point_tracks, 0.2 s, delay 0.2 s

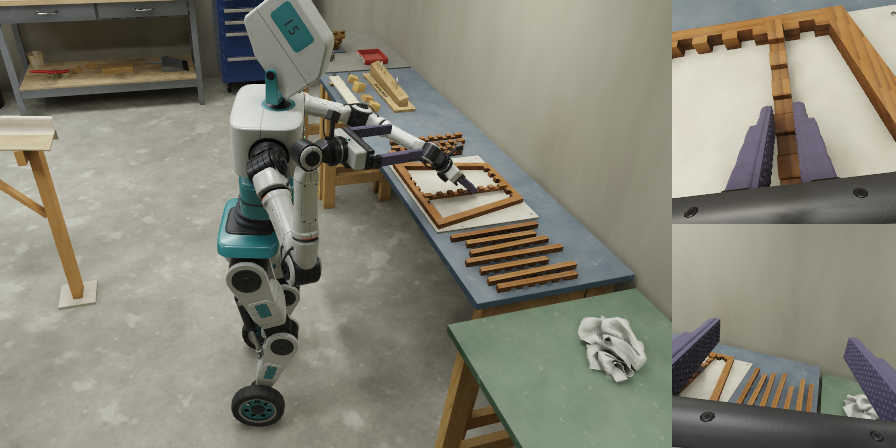R 161 -203 1385, 88 -18 43, 46 54 -71, 128. L 506 -135 2105, 70 43 57, 28 57 -77, 19. Base. Camera 1130, 4 -81 -58
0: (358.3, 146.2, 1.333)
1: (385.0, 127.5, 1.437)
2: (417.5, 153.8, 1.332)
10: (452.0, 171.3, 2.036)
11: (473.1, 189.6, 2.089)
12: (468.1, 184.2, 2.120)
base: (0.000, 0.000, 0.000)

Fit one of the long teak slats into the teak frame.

0: (358.4, 146.2, 1.333)
1: (385.1, 127.5, 1.437)
2: (417.6, 153.8, 1.332)
10: (451.7, 173.4, 2.040)
11: (473.2, 192.4, 2.090)
12: (467.0, 185.4, 2.128)
